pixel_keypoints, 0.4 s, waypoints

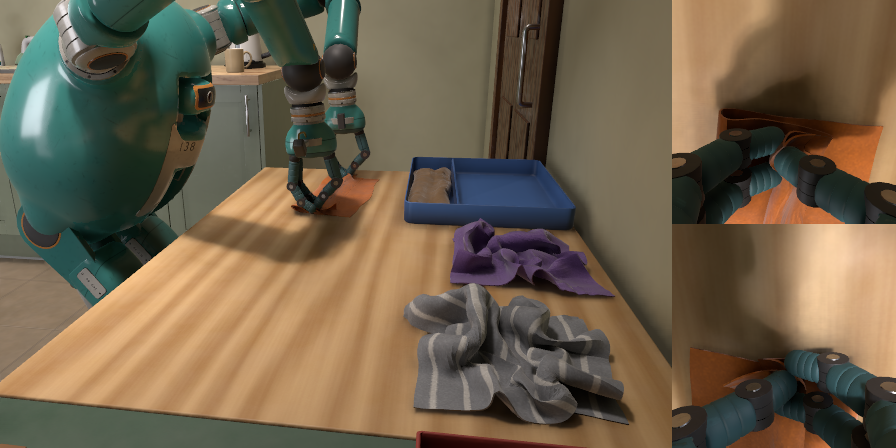R -34 -38 1033, 9 95 31, -98 3 18, 0, tips 0 -1 141, 12 9 146, -12 -1 142. L 27 -115 1255, 9 95 31, 98 -3 -19, 0, tips 0 3 141, 12 -8 145, -12 -8 145. Base. Camera 318, -1 -95 -32

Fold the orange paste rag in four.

R476370500488467500477468500t500520486i500476488m500488493 L508340501517421501508421501t500479487i500521489m500520489 B499500500
